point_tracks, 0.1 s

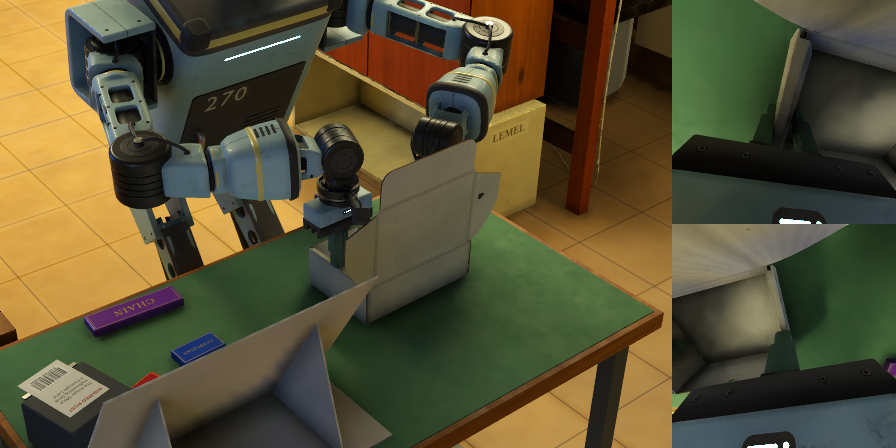R 3 59 1880, 0 85 53, -78 33 -53, 0. L 176 31 2025, 0 85 52, -78 33 -53, 24. Base. Camera 1145, 0 -84 -54
0: (337.1, 197.2, 1.816)
1: (341.6, 256.0, 1.885)
2: (332.4, 260.1, 1.875)
10: (434.5, 182.5, 1.963)
11: (422.7, 244.0, 2.014)
12: (440.3, 236.0, 2.037)
base: (0.000, 0.000, 0.000)

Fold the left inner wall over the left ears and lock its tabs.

0: (337.2, 201.8, 1.819)
1: (341.3, 260.3, 1.888)
2: (332.0, 264.4, 1.878)
10: (436.9, 183.4, 1.966)
11: (427.7, 243.4, 2.021)
12: (441.6, 236.8, 2.039)
base: (0.000, 0.000, 0.001)
